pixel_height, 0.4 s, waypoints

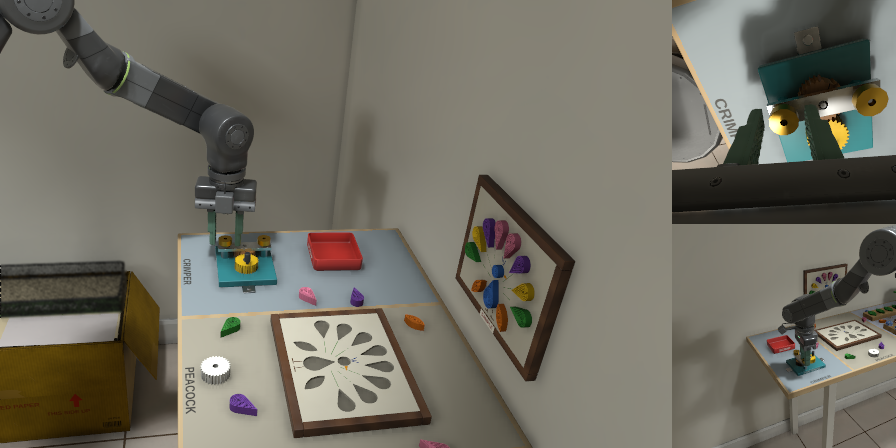R -156 623 1048, 0 100 0, 100 0 6, 37. Camera 680, 5 48 88, 100 -10 0

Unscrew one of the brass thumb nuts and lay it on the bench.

R225237057500571499476
